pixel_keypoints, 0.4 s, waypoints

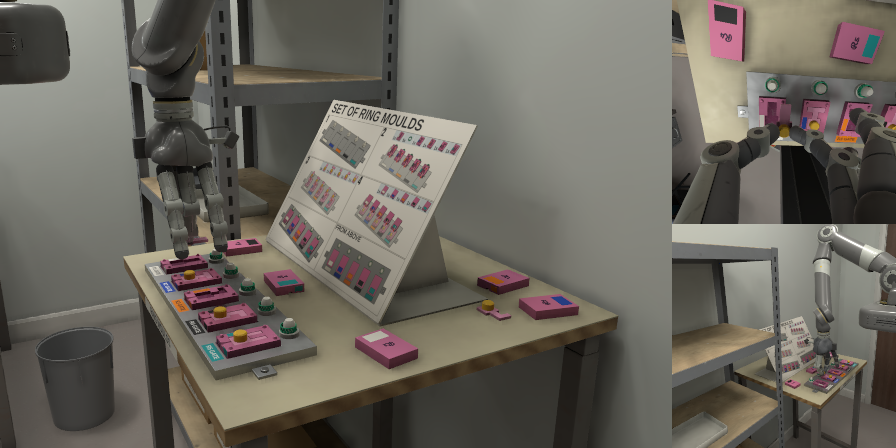R -245 8 1003, 2 97 25, 48 21 -85, 12, tips 0 -18 176, 30 94 176, 0 17 178, -30 98 175. Base. Camera 376, 0 -96 -28

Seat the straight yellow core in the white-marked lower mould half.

R334418519338523514342527524t500507498m500489497r500500500 B500500500
